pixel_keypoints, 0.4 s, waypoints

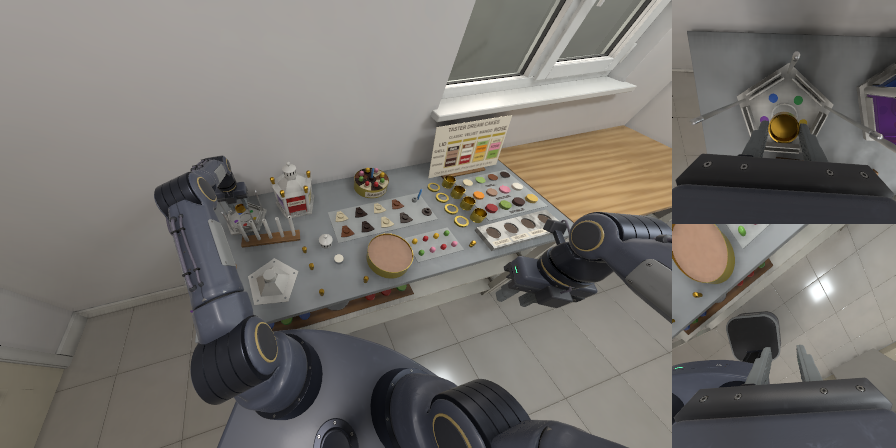R 379 158 478, 0 62 79, 97 19 -15, 35. L -407 -72 945, -2 54 84, 98 -17 13, 43. Base. Head 14 52. Camera 787, 0 -62 -79

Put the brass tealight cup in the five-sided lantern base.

R718571500 L394445504410472502398475504 B500500500
